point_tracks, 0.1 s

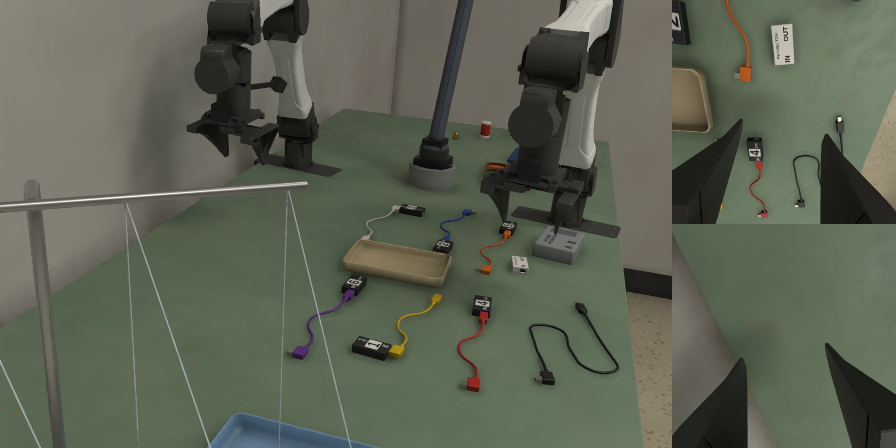R -163 -125 1294, -7 90 42, 92 22 -33, 75. L 293 -5 1080, -8 93 36, 89 23 -39, 75. Camera 487, 6 -93 -37
0: (245.6, 88.1, 1.244)
1: (221.5, 148.6, 1.310)
2: (267.8, 158.8, 1.279)
10: (544.8, 142.1, 1.037)
11: (562.2, 226.8, 1.062)
12: (499.0, 212.6, 1.098)

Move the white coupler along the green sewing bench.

10: (544.8, 142.1, 1.037)
11: (561.4, 226.7, 1.062)
12: (499.7, 212.8, 1.098)
